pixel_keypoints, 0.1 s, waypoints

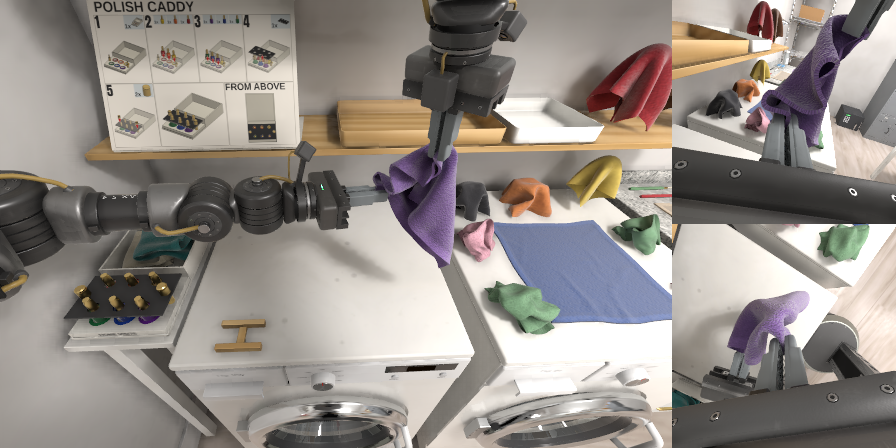R 149 -107 404, 10 67 74, 72 46 -52, 4. L 78 -54 504, 96 -11 24, 26 64 -73, 3. Base. Head -3 41. Camera 557, 0 -75 -66

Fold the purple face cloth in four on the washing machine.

R618273533595398523607406530 L471447464539453489535446482 E505497
